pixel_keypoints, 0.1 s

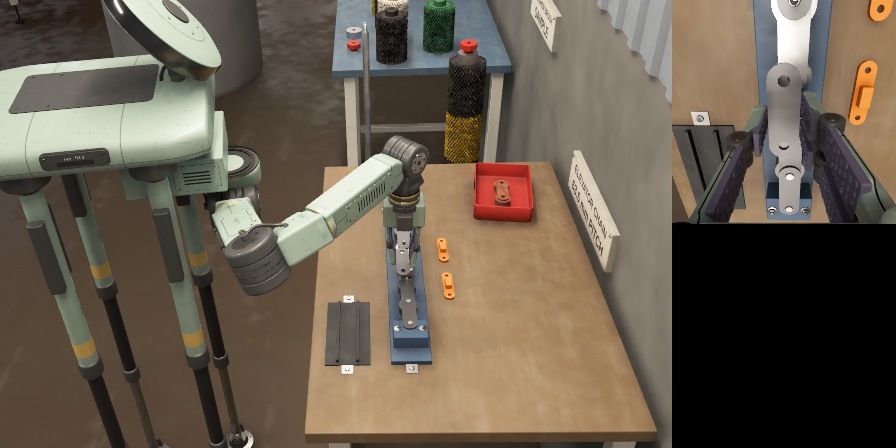R 142 68 1553, 4 80 59, 100 -1 -5, 28. Base. Camera 1069, -5 -80 -59

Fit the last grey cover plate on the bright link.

R569482500564550500573550500 B500500500
